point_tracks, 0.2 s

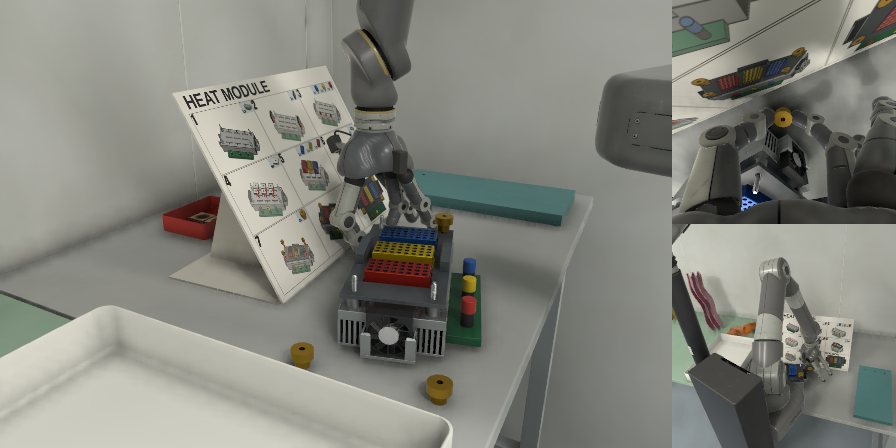R 57 24 887, 0 94 35, 80 -22 57, 19, tips 0 -24 175, 30 116 164, 0 19 177, -30 112 167. Base. Camera 361, 0 -94 -35
0: (372.7, 163.9, 0.845)
1: (361.6, 241.2, 0.876)
2: (380.6, 235.5, 0.899)
3: (0.000, -0.024, 0.175)
4: (0.030, 0.116, 0.164)
5: (0.000, 0.019, 0.177)
6: (-0.030, 0.112, 0.167)
base: (0.000, 0.000, 0.000)

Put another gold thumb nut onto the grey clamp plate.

0: (373.0, 158.2, 0.842)
1: (365.5, 234.9, 0.877)
2: (377.3, 231.4, 0.891)
3: (0.000, -0.014, 0.172)
4: (0.030, 0.108, 0.170)
5: (0.000, 0.004, 0.171)
6: (-0.030, 0.109, 0.169)
